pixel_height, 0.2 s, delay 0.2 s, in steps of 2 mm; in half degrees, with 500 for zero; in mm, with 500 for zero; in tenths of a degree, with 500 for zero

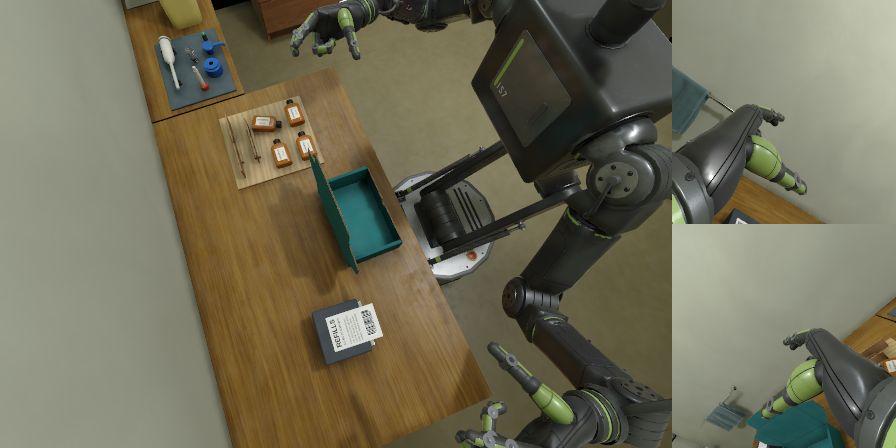R -24 500 519, -9 -3 -100, -99 -8 9, 96, tips 15 -12 123, 24 105 124, 6 106 125, -10 40 66, -22 39 60. L 179 443 -74, -83 0 55, 52 36 77, 96, tips 15 12 123, 23 -105 124, 6 -106 125, -11 -41 83, -22 -41 87. Base. Camera 1631, -1 95 31, 100 1 0

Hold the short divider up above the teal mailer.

R325049566498499499498t500508501i500489501m500492500r500500500l500500500 L484391594t500500500i500500500m500500500r501501483l501503473 B500500500
